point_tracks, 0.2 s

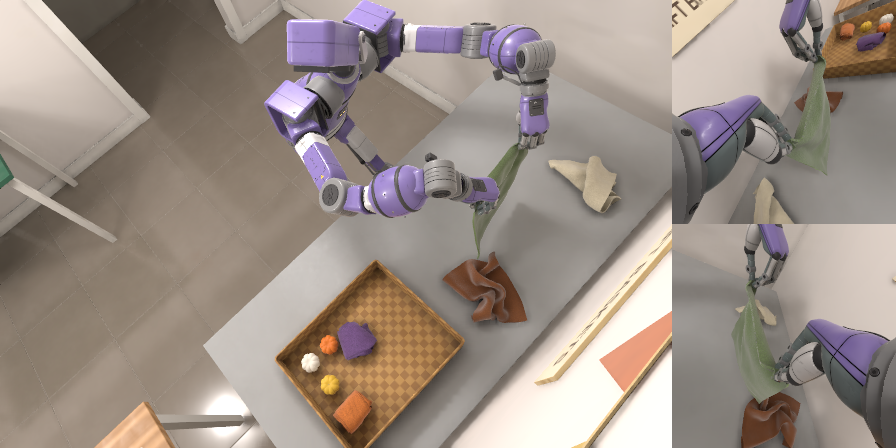R 365 -54 1066, 20 42 88, 96 -24 -11, 0, tips 15 38 126, 21 53 126, 3 51 126, -13 47 122. L 503 -222 1114, 21 42 88, -3 -90 43, 0, tips 17 -45 122, 21 -59 125, 4 -52 123, -12 -52 121. Base. Camera 1311, -19 -41 -89
0: (481.1, 178.1, 0.960)
1: (472.2, 203.2, 1.067)
2: (480.0, 201.3, 1.065)
3: (0.015, 0.038, 0.126)
4: (0.021, 0.053, 0.126)
5: (0.003, 0.051, 0.126)
6: (-0.013, 0.047, 0.122)
10: (530.9, 111.5, 1.008)
11: (520.6, 137.7, 1.118)
12: (522.3, 143.7, 1.110)
13: (0.017, -0.045, 0.122)
14: (0.021, -0.059, 0.125)
15: (0.004, -0.052, 0.123)
16: (-0.012, -0.052, 0.121)
base: (0.000, 0.000, 0.000)

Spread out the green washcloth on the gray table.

0: (477.9, 174.7, 0.951)
1: (468.8, 200.3, 1.058)
2: (476.6, 198.3, 1.057)
3: (0.018, 0.065, 0.114)
4: (0.019, 0.036, 0.120)
5: (0.004, 0.043, 0.122)
10: (530.1, 105.8, 1.000)
11: (519.6, 132.5, 1.111)
12: (521.1, 138.6, 1.102)
13: (0.017, -0.058, 0.116)
14: (0.020, -0.047, 0.121)
15: (0.004, -0.051, 0.123)
